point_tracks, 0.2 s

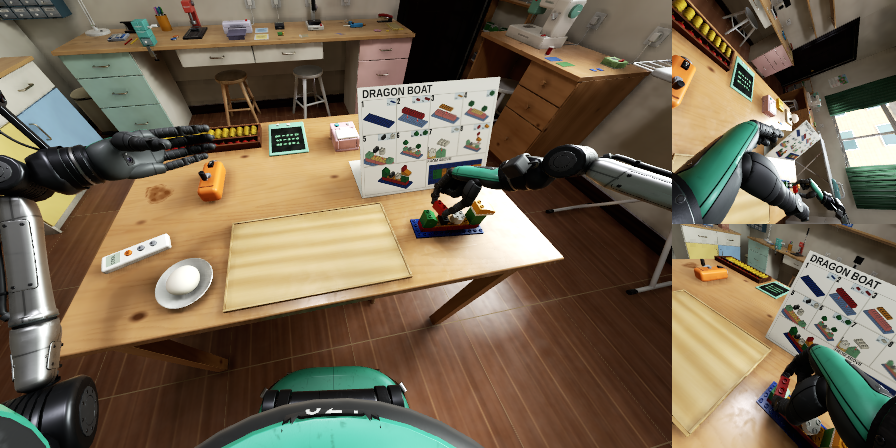R 251 -42 532, -31 67 67, -41 -73 55, 13, tips 15 29 124, 15 68 125, 6 45 63, -10 42 56, -22 42 51. L -255 -147 381, 99 -10 -8, -2 51 -86, 96, tips 15 12 123, 21 -106 124, 4 -106 125, -13 -107 122, -28 -104 102. Base. Head -2 44. Camera 513, 0 -61 -79
0: (478.0, 162.2, 0.452)
1: (445.3, 210.2, 0.523)
2: (436.1, 200.6, 0.541)
3: (0.015, 0.029, 0.124)
4: (0.015, 0.068, 0.125)
5: (0.006, 0.045, 0.063)
6: (-0.010, 0.042, 0.056)
7: (-0.022, 0.042, 0.051)
10: (120.4, 145.5, 0.390)
11: (161.7, 143.7, 0.331)
12: (203.0, 131.2, 0.430)
13: (0.015, 0.012, 0.123)
14: (0.021, -0.106, 0.124)
15: (0.004, -0.106, 0.125)
16: (-0.013, -0.107, 0.122)
17: (-0.028, -0.104, 0.102)
base: (0.000, 0.000, 0.000)
head: (-0.033, 0.774)

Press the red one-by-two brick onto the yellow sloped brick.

0: (504.4, 157.6, 0.451)
1: (463.9, 202.9, 0.529)
2: (458.9, 197.0, 0.540)
3: (0.019, 0.064, 0.109)
4: (0.021, 0.033, 0.109)
5: (0.006, 0.044, 0.063)
6: (-0.011, 0.042, 0.057)
7: (-0.021, 0.042, 0.051)
